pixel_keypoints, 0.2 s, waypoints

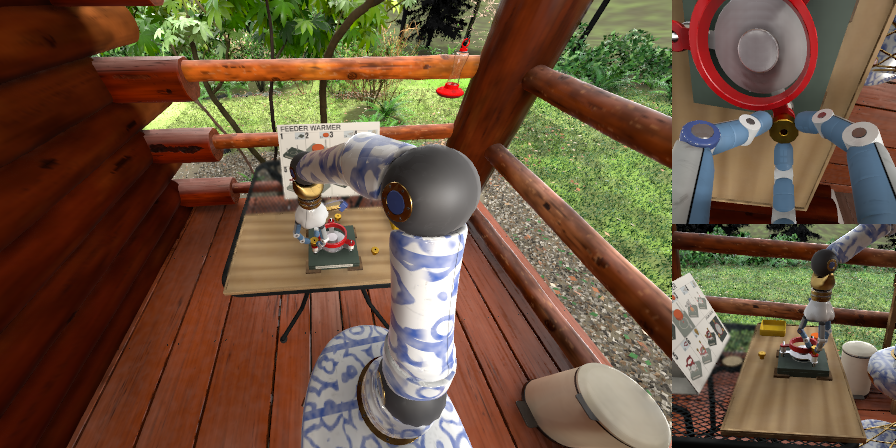R -67 46 689, 0 68 73, -25 71 -66, 24, tips 0 -21 146, 17 10 146, -18 10 146. Camera 1377, 0 -69 -73

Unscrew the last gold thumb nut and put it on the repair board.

R474479499484513498471528501t500499500i501501500m500501500
